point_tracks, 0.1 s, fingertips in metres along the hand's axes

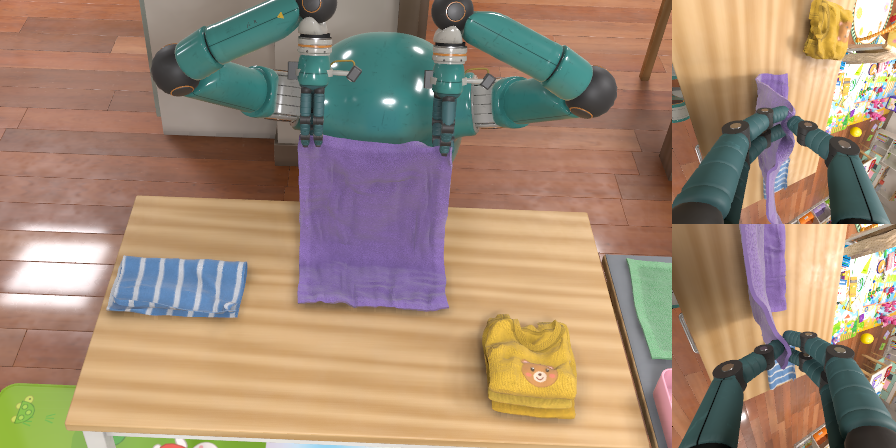R -43 -155 1525, -4 96 28, -2 28 -96, 0, tips 0 -8 145, 12 7 146, -12 6 147. L 194 -141 1531, -3 96 27, -3 27 -96, 0, tips 0 12 146, 12 -2 147, -12 -4 146. Base. Camera 1993, 2 -73 -68
0: (313.1, 68.5, 1.491)
1: (311.4, 135.3, 1.534)
2: (310.9, 137.3, 1.515)
3 thumb: (0.000, -0.008, 0.145)
4 index: (0.012, 0.007, 0.146)
5 middle: (-0.012, 0.006, 0.147)
10: (447.2, 77.0, 1.499)
11: (443.5, 145.4, 1.521)
12: (442.4, 143.4, 1.540)
13 thumb: (0.000, 0.012, 0.146)
14 index: (0.012, -0.002, 0.147)
15 middle: (-0.012, -0.004, 0.146)
base: (0.000, 0.000, 0.000)

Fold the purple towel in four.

0: (314.2, 72.5, 1.510)
1: (312.5, 137.6, 1.558)
2: (312.0, 140.1, 1.539)
3 thumb: (0.000, 0.001, 0.141)
4 index: (0.012, 0.001, 0.144)
5 middle: (-0.012, -0.003, 0.143)
10: (447.2, 81.2, 1.517)
11: (443.1, 148.4, 1.544)
12: (442.1, 146.0, 1.563)
13 thumb: (0.000, 0.001, 0.141)
14 index: (0.012, 0.008, 0.142)
15 middle: (-0.012, 0.003, 0.143)
